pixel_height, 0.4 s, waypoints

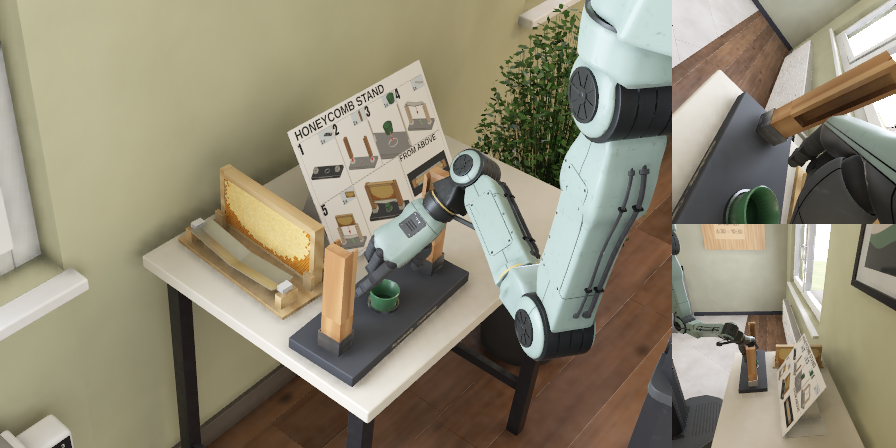R 151 1136 1302, -20 94 27, -81 0 -59, 82, tips 20 -13 147, 20 124 149, 8 52 90, -13 48 79. Base. Camera 1233, 3 61 79, 100 -5 0

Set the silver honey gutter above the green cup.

R376266117491520503483t500514501i500490501m500500500r500500500 B500500500
